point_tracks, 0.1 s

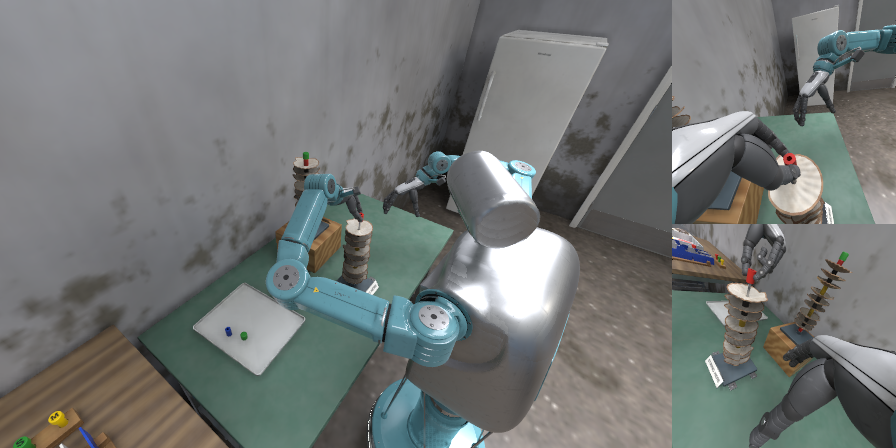R 248 -44 1153, -8 94 34, -99 -12 9, 96, tips 15 -13 123, 24 106 124, 7 106 125. L 77 -27 990, 46 73 50, -14 62 -77, 4, tips 17 -33 124, 16 -60 125, 6 -45 63. Base. Camera 930, 4 -79 -61
0: (405.7, 180.0, 1.112)
1: (416.2, 213.1, 1.148)
2: (385.2, 209.5, 1.158)
3: (0.015, -0.013, 0.123)
4: (0.024, 0.106, 0.124)
5: (0.007, 0.106, 0.125)
10: (342.0, 185.3, 0.930)
11: (358.5, 217.0, 0.981)
12: (359.1, 212.5, 0.999)
13: (0.017, -0.033, 0.124)
14: (0.016, -0.060, 0.125)
15: (0.006, -0.045, 0.063)
base: (0.000, 0.000, 0.000)

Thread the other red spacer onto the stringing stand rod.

0: (405.6, 180.1, 1.112)
1: (416.1, 213.1, 1.148)
2: (385.1, 209.6, 1.158)
3: (0.015, -0.012, 0.123)
5: (0.006, 0.106, 0.125)
10: (341.6, 188.6, 0.937)
11: (358.0, 219.4, 0.989)
12: (358.5, 215.7, 1.004)
13: (0.018, -0.046, 0.120)
14: (0.018, -0.048, 0.121)
